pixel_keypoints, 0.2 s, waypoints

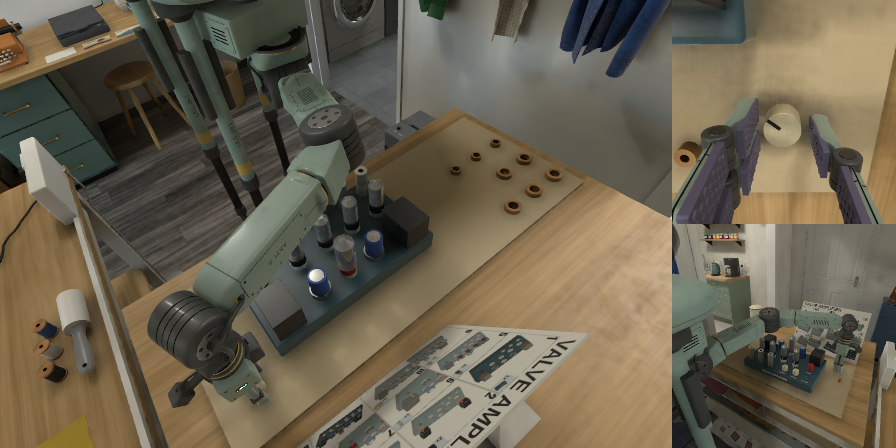R -139 273 599, 12 62 78, 58 59 -56, 37. Base. Camera 655, -12 -62 -77

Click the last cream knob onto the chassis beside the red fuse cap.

R395707511414726499423753519 B500500500
